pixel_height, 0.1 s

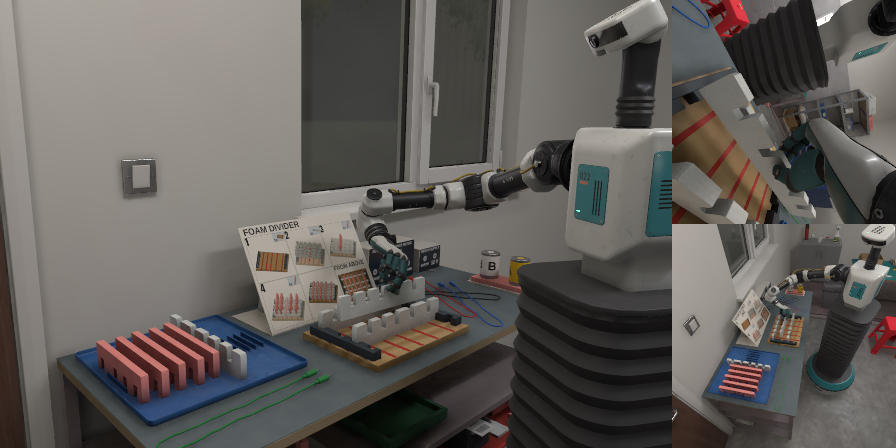R 142 442 1386, -23 84 -49, 75 -16 -64, 9, tips 16 35 124, 21 59 125, 4 59 125, -10 40 67, -21 39 59. Base. Camera 568, 0 19 98, 100 -1 0

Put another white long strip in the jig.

R387292110500497502491t500508498i500496499m500497499r500500500l500500500 B500500500
